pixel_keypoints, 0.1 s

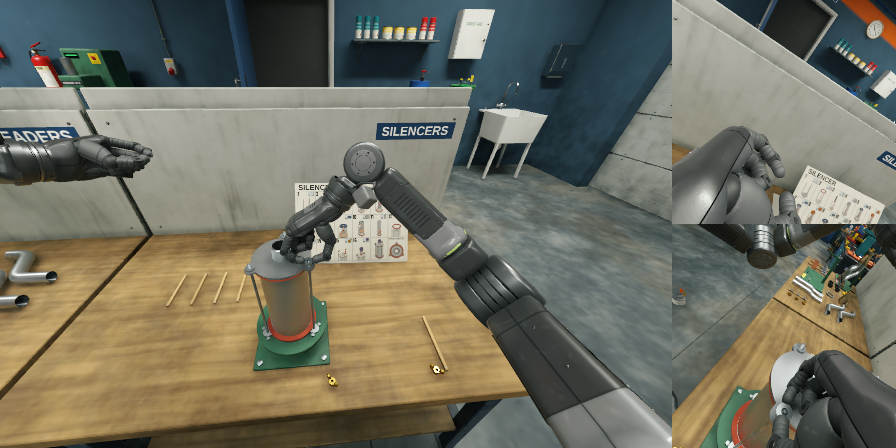R -56 80 469, -2 90 43, -100 2 -9, 6, tips 18 32 106, 18 60 108, 6 45 64, -10 42 57, -22 41 52. L -360 -128 461, 85 6 52, 42 51 -75, 7, tips 18 -31 107, 18 -63 108, 7 -44 74, -10 -40 66, -22 -39 59. Base. Head -5 31. Camera 626, 1 -82 -57

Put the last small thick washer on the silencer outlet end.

R470479507476560506467561507t500502498i501496498m500500500r500500500l501499501 L230380500317406495319398505t500500500i501500500m500500500r500500500l500500500 B500500500 E500500
